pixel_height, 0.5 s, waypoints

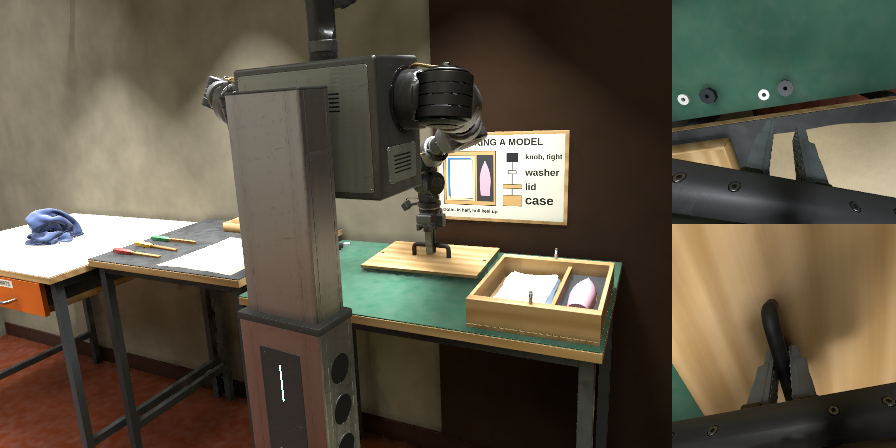R 257 493 1635, 0 100 0, 48 0 88, 14. L -132 362 1726, 0 100 0, -79 0 -62, 22. Base. Camera 535, -2 23 97, 100 7 0

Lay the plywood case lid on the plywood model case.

R440225133500461501487 L302209174500500500500
